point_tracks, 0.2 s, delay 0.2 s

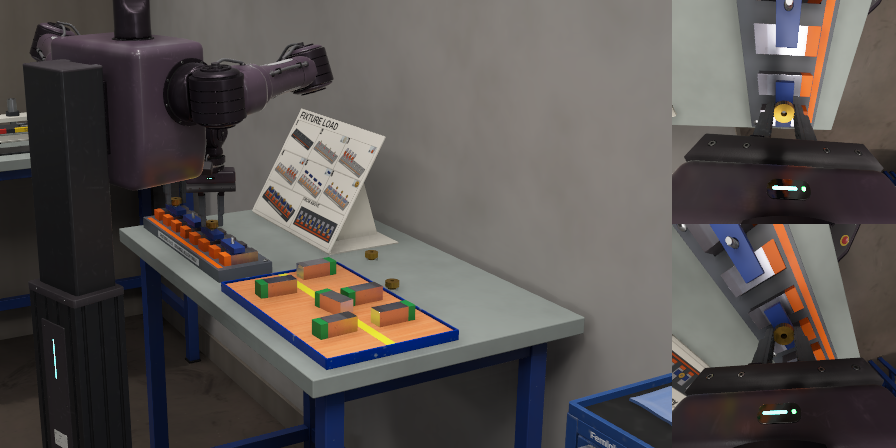R -284 -8 2436, 0 96 29, -99 3 -11, 27. L -397 -63 2629, 0 96 28, -89 12 -43, 27. Base. Camera 744, 0 -96 -28
0: (209.4, 168.7, 2.402)
1: (221.4, 219.4, 2.439)
2: (200.7, 220.0, 2.434)
10: (172.6, 150.1, 2.596)
11: (165.5, 198.8, 2.619)
12: (183.7, 196.6, 2.639)
base: (0.000, 0.000, 0.000)

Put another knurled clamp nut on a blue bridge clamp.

0: (209.5, 169.7, 2.402)
1: (224.5, 220.3, 2.440)
2: (197.7, 221.3, 2.432)
10: (172.7, 150.5, 2.596)
11: (162.7, 199.5, 2.615)
12: (186.5, 196.7, 2.643)
